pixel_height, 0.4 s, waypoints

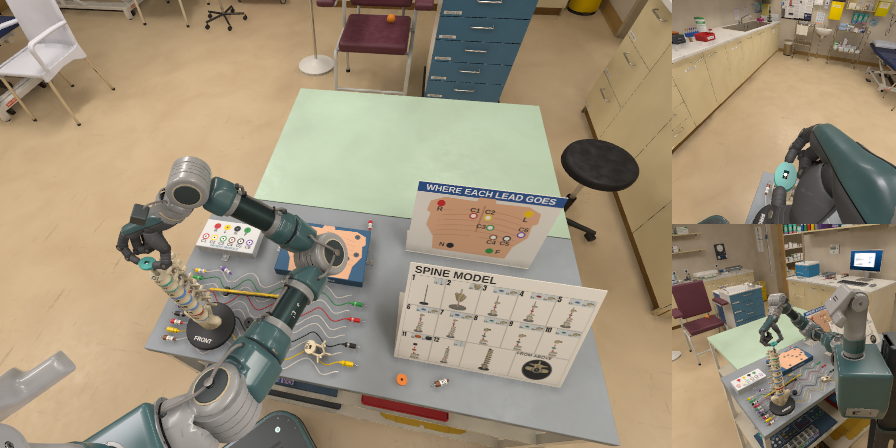R -410 591 324, -14 86 -49, -96 -1 26, 19, tips 17 23 107, 17 69 108, 6 44 64, -10 43 57, -21 41 52. Base. Camera 969, -4 82 58, 100 5 0

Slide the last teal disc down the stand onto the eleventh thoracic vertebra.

R148267373500499501485t500502499i501496499m500500500r500500499l500500500 B500500500
